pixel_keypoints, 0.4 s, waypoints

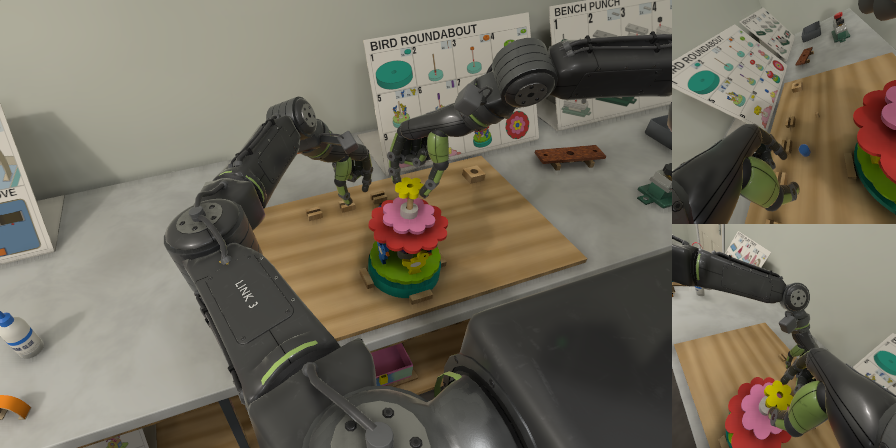R 116 -65 702, -15 84 52, -75 -44 49, 22, tips 15 20 124, 15 71 125, 7 43 68, -10 41 60, -21 40 54. L 40 -63 885, 17 79 59, -66 53 -53, 21, tips 15 -21 125, 15 -72 126, 6 -43 74, -10 -41 66, -22 -39 60. Base. Camera 641, -4 -73 -68

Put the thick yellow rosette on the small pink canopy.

R594337501581453505567443494t500504499i501496499m500500501r500500500l500500500 L510369500514458502525445499t500500500i500500500m500500500r500500500l500500500 B500500500
